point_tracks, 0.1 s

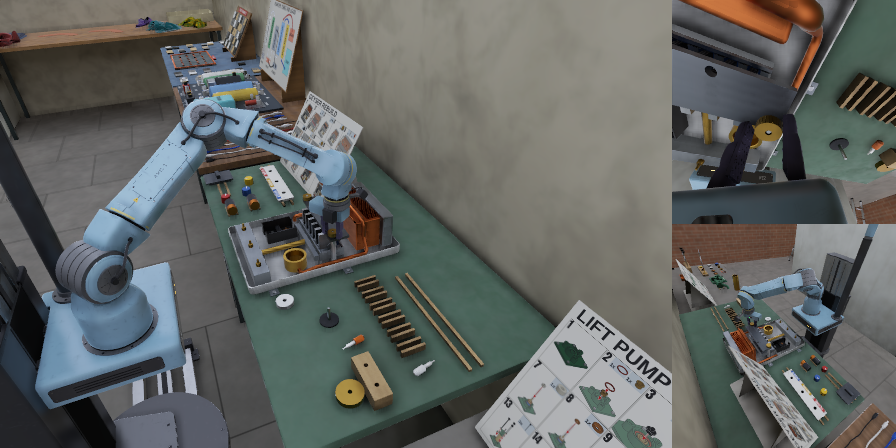R 4 26 1143, 3 83 56, 82 30 -48, 35. Base. Camera 772, -3 -82 -57
0: (335.5, 193.8, 1.075)
1: (328.2, 229.4, 1.156)
2: (345.2, 235.8, 1.129)
base: (0.000, 0.000, 0.000)

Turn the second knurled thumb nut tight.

0: (336.6, 192.2, 1.081)
1: (327.6, 230.5, 1.152)
2: (348.0, 231.3, 1.146)
